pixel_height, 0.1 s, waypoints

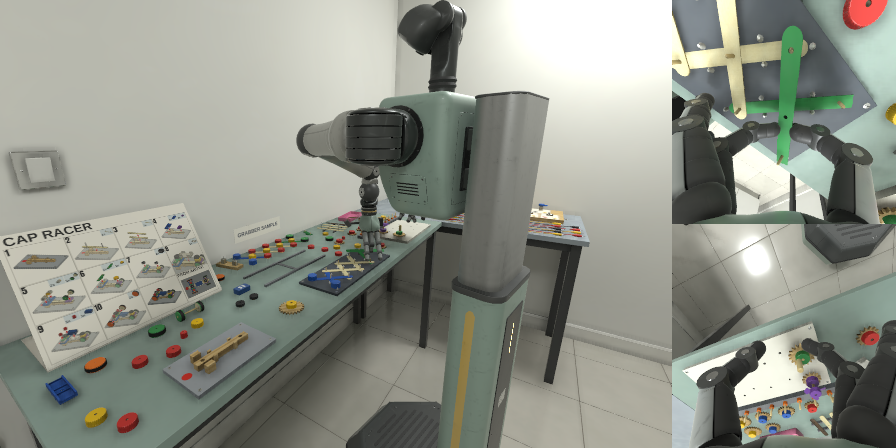R 364 347 1330, -1 100 0, -78 0 -62, 41, tips 0 -31 145, 23 102 129, 0 28 146, -23 102 129. L 123 429 1134, 1 100 -7, -11 7 99, 9, tips 0 15 129, 23 -83 143, 0 -12 131, -23 -91 139. Base. Camera 460, 0 27 96, 100 1 0

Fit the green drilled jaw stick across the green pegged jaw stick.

R418217113500500500501t500499500i500501500m500500500r500501500 L368251028500501500491t500497499i500499500m500507495r500499499 B500501500
